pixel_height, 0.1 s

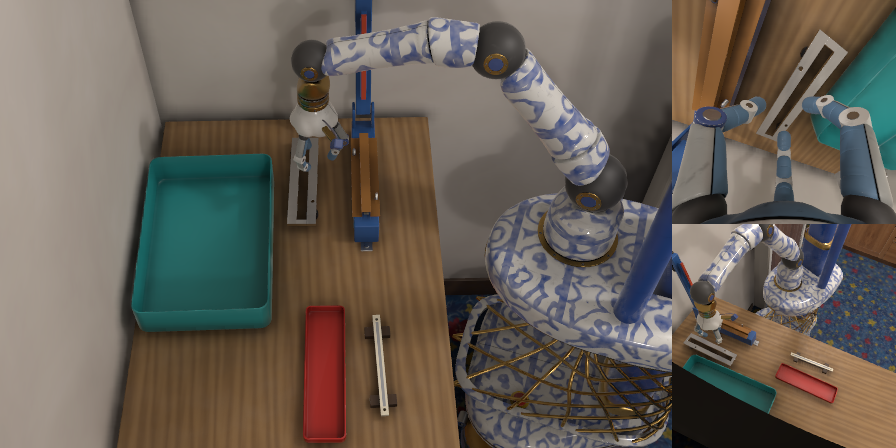R -66 1324 1162, -1 100 0, -100 -1 1, 48, tips 0 -32 147, 28 16 147, -28 16 147. Camera 1448, -1 80 60, 100 2 0

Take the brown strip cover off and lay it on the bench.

R336149137500500499494t500502500i497498500m503498500
